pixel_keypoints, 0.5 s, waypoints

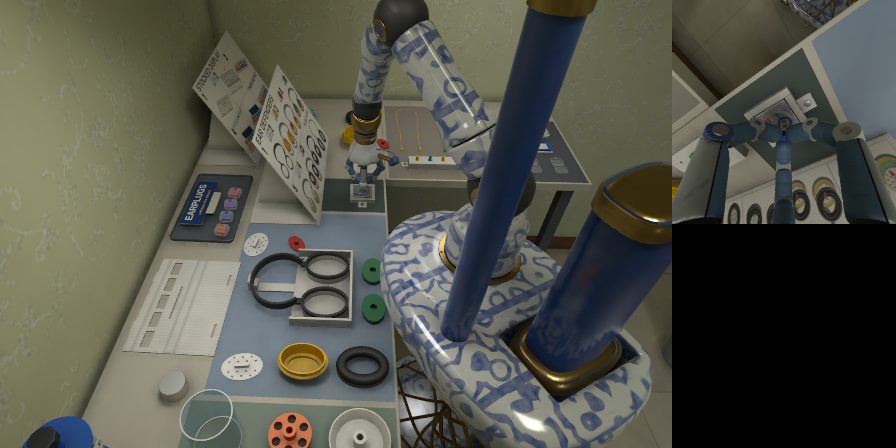R 78 -113 1273, 1 72 69, -91 30 -30, 6, tips 0 -11 132, 9 5 132, -10 5 132. Base. Camera 843, 0 -73 -69

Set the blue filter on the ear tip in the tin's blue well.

R527394510528445509523447511t500503498i497499498m504497497
